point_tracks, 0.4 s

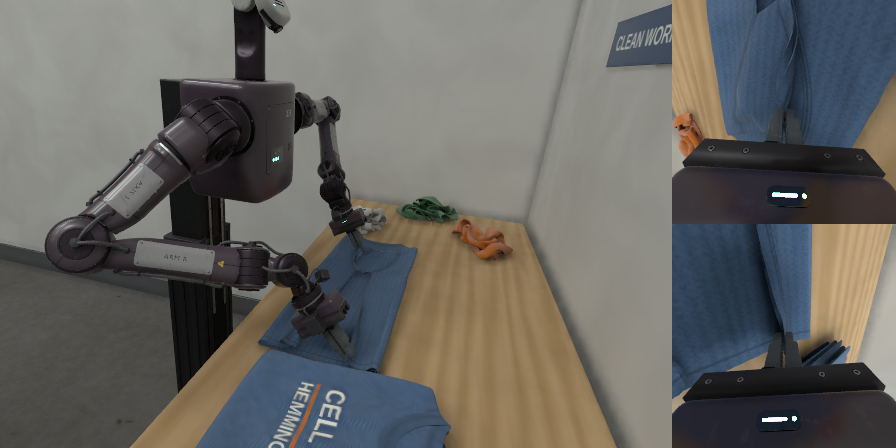R 22 262 842, 57 82 12, 78 -48 -41, 4. L 80 78 1324, 43 88 19, -86 34 38, 4. Base. Camera 1372, 7 -93 -36
0: (312.4, 304.4, 0.827)
1: (341.2, 352.5, 0.847)
2: (350.3, 348.4, 0.837)
10: (343.8, 214.3, 1.301)
11: (356.4, 248.3, 1.329)
12: (362.8, 246.0, 1.320)
base: (0.000, 0.000, 0.000)

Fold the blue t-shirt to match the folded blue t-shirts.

0: (310.9, 303.5, 0.827)
1: (335.0, 353.8, 0.852)
2: (354.0, 345.3, 0.831)
10: (343.7, 213.5, 1.300)
11: (352.8, 248.7, 1.333)
12: (366.3, 243.9, 1.314)
